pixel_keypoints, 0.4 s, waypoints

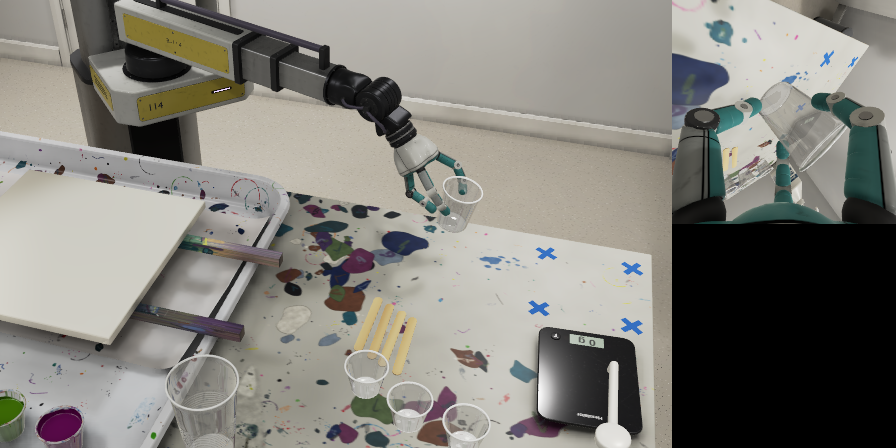R 220 -45 1686, 56 81 20, 65 -27 -71, 67, tips 0 -37 146, 39 20 146, -39 21 146. Camera 1105, 1 -79 -61

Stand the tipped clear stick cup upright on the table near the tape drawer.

R574422518593501514618486521t500500500i494499499m506499499
